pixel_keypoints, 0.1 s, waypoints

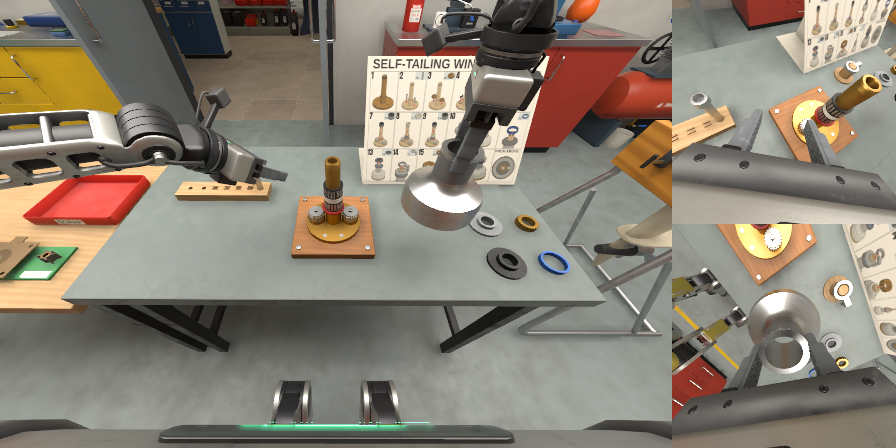R 195 -110 352, 0 65 76, 34 -72 61, 58. L -139 -116 475, 49 -1 87, 76 50 -42, 58. Base. Head 0 50. Camera 470, 0 -64 -77

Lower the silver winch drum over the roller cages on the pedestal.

R648148357604344401606314394 L347371547415408540395388536 B500500500 E497497
